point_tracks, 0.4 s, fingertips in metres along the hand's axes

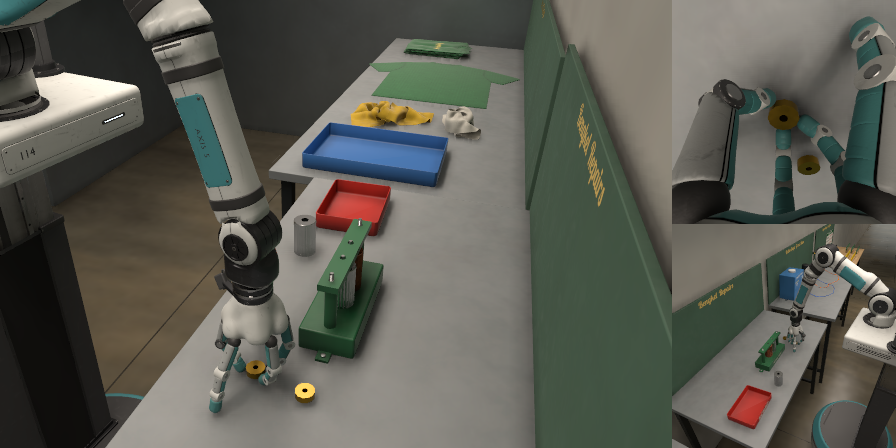R -129 234 906, -4 87 50, 96 16 -21, 32, tips 0 -27 147, 89 -29 145, 13 19 147, -14 18 146, -89 -29 145. Base. Camera 676, 3 -87 -50
0: (253.1, 308.5, 0.847)
1: (240.9, 363.6, 0.912)
2: (270.9, 370.6, 0.901)
3 thumb: (0.000, -0.027, 0.147)
4 index: (0.089, -0.029, 0.145)
5 middle: (0.013, 0.019, 0.147)
6 ring: (-0.014, 0.018, 0.146)
7 little: (-0.089, -0.029, 0.145)
base: (0.000, 0.000, 0.000)

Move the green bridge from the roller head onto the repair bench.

0: (253.0, 293.4, 0.834)
1: (235.0, 349.1, 0.901)
2: (276.8, 358.7, 0.885)
3 thumb: (0.000, -0.036, 0.147)
4 index: (0.109, -0.035, 0.132)
5 middle: (0.020, 0.028, 0.147)
6 ring: (-0.020, 0.028, 0.146)
7 little: (-0.109, -0.035, 0.132)
